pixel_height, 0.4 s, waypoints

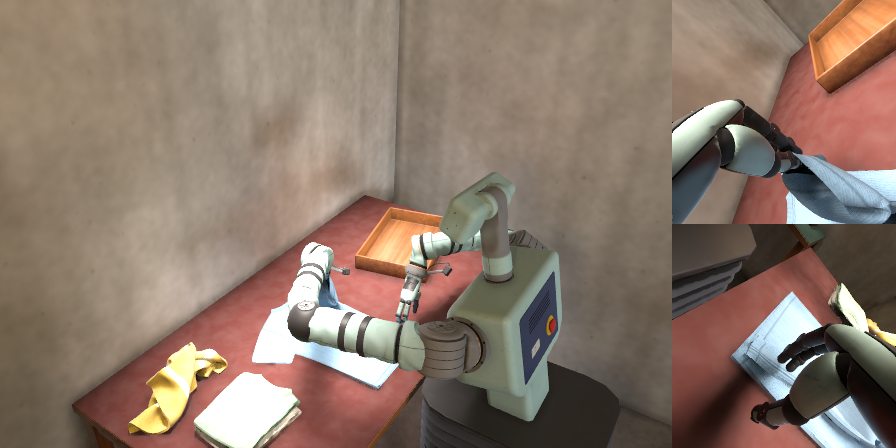R 189 1089 1367, 0 100 0, -58 0 -82, 50, tips 13 8 105, 18 71 105, 3 71 105. L -50 1030 1492, 1 97 24, -3 24 -97, 0, tips 13 -36 105, 19 -42 106, 4 -38 105. Base. Camera 1151, -1 50 87, 100 2 0

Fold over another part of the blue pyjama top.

R408315062500500500501t500500500i500500500m500500500 L319283106516500499500t504469483i496521489m500509494 B500500500
